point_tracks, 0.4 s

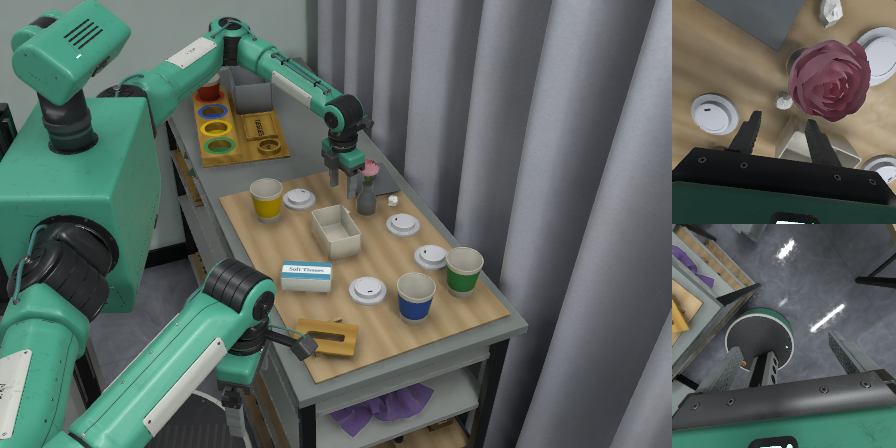R -127 249 997, -2 78 63, -19 61 -77, 110. L 16 -90 1677, 0 78 63, 62 50 -61, 56. Base. Camera 1080, 1 -78 -63
0: (243.1, 338.1, 0.922)
1: (260.7, 359.1, 1.047)
2: (235.3, 430.7, 0.947)
10: (342.0, 145.4, 1.602)
11: (351.4, 193.9, 1.654)
12: (332.2, 179.6, 1.701)
base: (0.000, 0.000, 0.000)

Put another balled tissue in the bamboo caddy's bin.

0: (243.2, 338.1, 0.922)
1: (260.8, 359.2, 1.047)
2: (235.4, 430.7, 0.947)
10: (342.4, 151.7, 1.614)
11: (351.6, 199.7, 1.667)
12: (332.4, 185.3, 1.713)
base: (0.000, 0.000, -0.001)
